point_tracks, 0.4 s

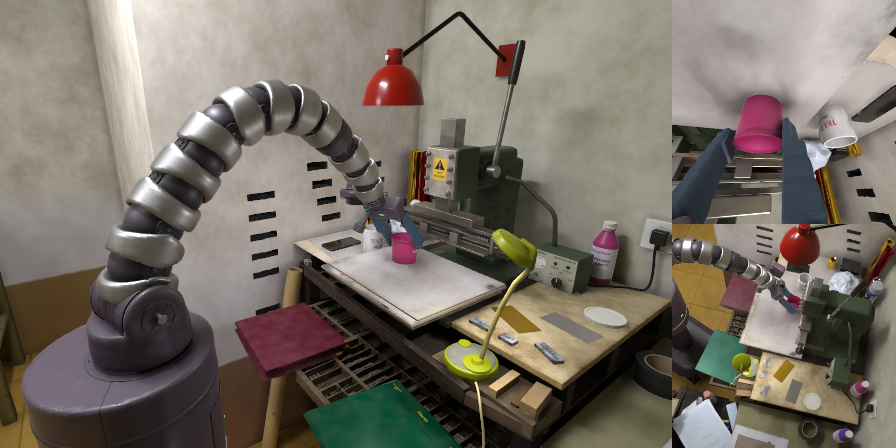R 174 50 1197, 36 62 70, -84 -10 53, 81. Camera 594, -1 -95 -30
0: (380.2, 214.8, 1.113)
1: (406.3, 241.3, 1.171)
2: (376.5, 237.2, 1.224)

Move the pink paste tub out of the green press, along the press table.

0: (380.2, 213.1, 1.105)
1: (405.6, 239.7, 1.164)
2: (376.9, 236.0, 1.214)
